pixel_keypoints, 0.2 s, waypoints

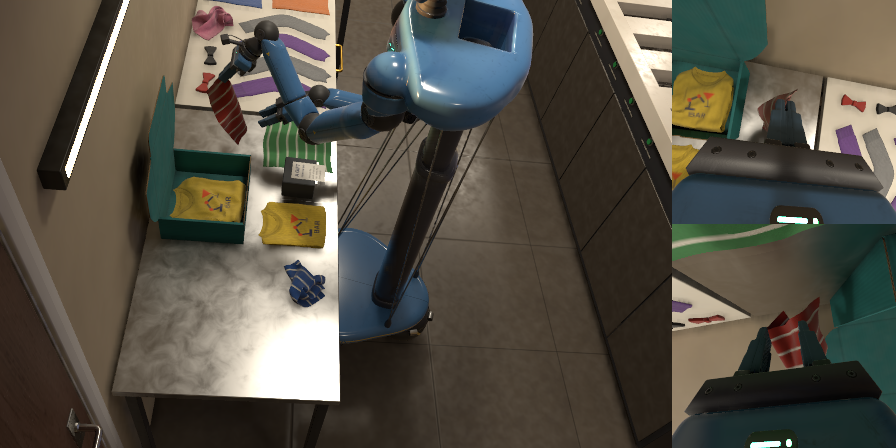R -256 -372 2185, -89 28 36, 0 80 -61, 40. L -361 -475 2000, -68 45 58, -1 -79 61, 2. Base. Camera 1653, 13 -60 -79

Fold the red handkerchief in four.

L410246500388277498387282501 B500500500
